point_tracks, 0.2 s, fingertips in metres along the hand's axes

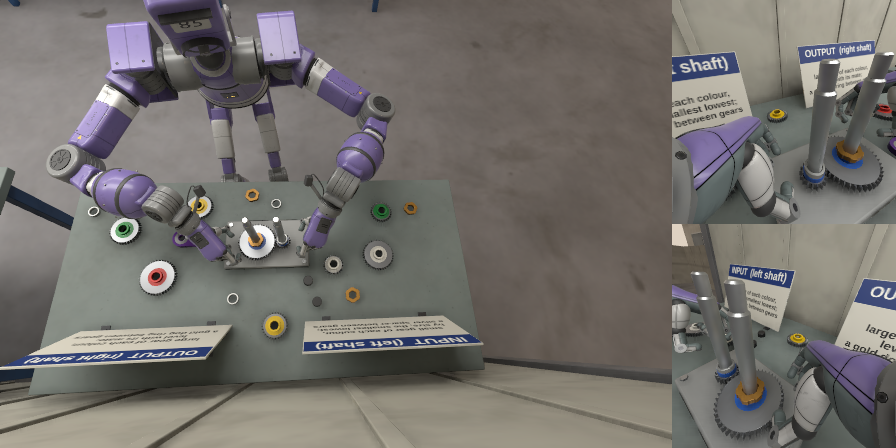R -280 61 895, 38 13 92, 42 86 -29, 32, tips 16 15 109, 15 79 110, 6 44 74, -10 40 66. L -108 44 911, -54 26 80, 9 -93 36, 27, tips 16 -18 106, 16 -76 107, 6 -44 74, -10 -40 66. Base. Camera 944, 6 -35 -93
0: (203.9, 241.5, 0.785)
1: (233.1, 236.7, 0.903)
2: (239.1, 252.9, 0.888)
3 thumb: (0.016, 0.015, 0.109)
4 index: (0.015, 0.079, 0.110)
5 middle: (0.006, 0.044, 0.074)
6 ring: (-0.010, 0.040, 0.066)
10: (318.2, 228.2, 0.814)
11: (298.6, 230.8, 0.919)
12: (296.5, 246.1, 0.902)
13 thumb: (0.016, -0.018, 0.106)
14 index: (0.016, -0.076, 0.107)
15 middle: (0.006, -0.044, 0.074)
16 ring: (-0.010, -0.040, 0.066)
base: (0.000, 0.000, 0.000)

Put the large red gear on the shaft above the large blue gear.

0: (188.6, 245.2, 0.777)
1: (218.2, 242.1, 0.896)
2: (223.2, 257.1, 0.882)
3 thumb: (0.016, 0.017, 0.107)
4 index: (0.015, 0.076, 0.108)
5 middle: (0.006, 0.044, 0.075)
6 ring: (-0.010, 0.040, 0.067)
10: (318.0, 228.3, 0.814)
11: (298.4, 230.9, 0.919)
12: (296.4, 246.2, 0.902)
14 index: (0.016, -0.075, 0.108)
16 ring: (-0.010, -0.040, 0.065)
